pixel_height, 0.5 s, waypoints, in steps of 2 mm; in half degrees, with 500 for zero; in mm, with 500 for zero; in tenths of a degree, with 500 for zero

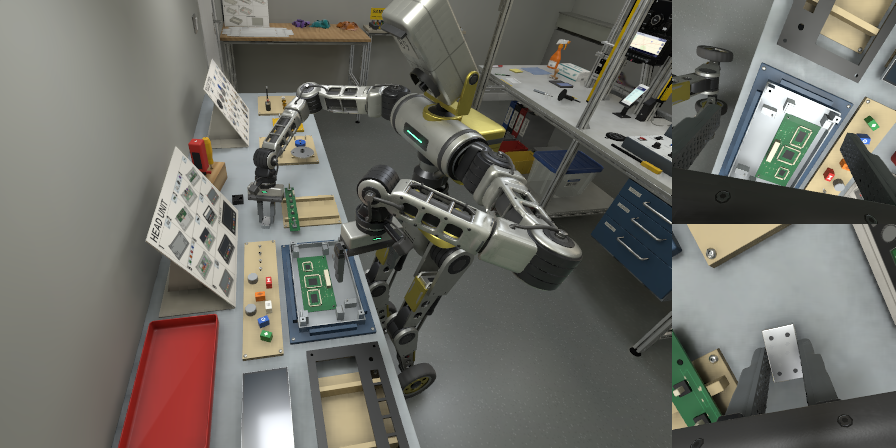R -196 774 935, -2 97 -25, -100 0 6, 27. L 91 552 515, 0 100 0, -93 0 -36, 110. Base. Camera 1645, 3 64 77, 100 -5 0

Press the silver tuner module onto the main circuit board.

R267213453500500500473 L365267546
